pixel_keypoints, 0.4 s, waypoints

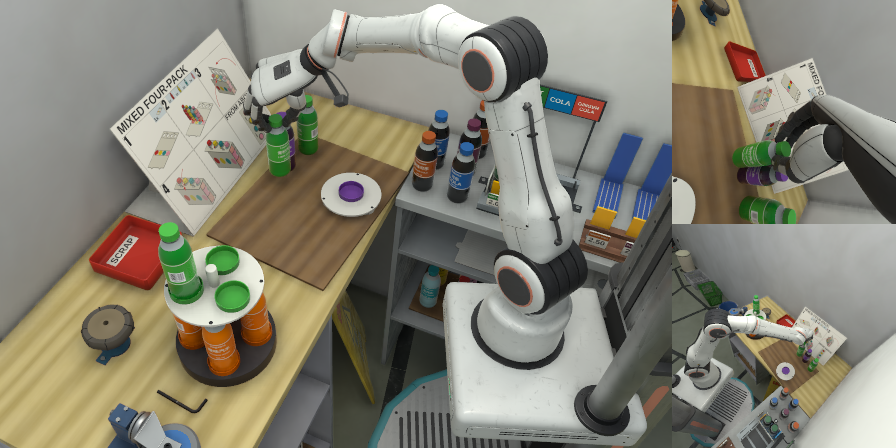R -135 -234 1448, -8 39 92, -99 9 -12, 21, tips 22 46 176, 33 89 178, 9 88 178, -14 60 80, -31 59 72. Camera 1125, 0 -67 -74

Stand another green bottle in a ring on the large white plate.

R436277456441325458429327459t501525492i498489497m500488495r500501499l501500500
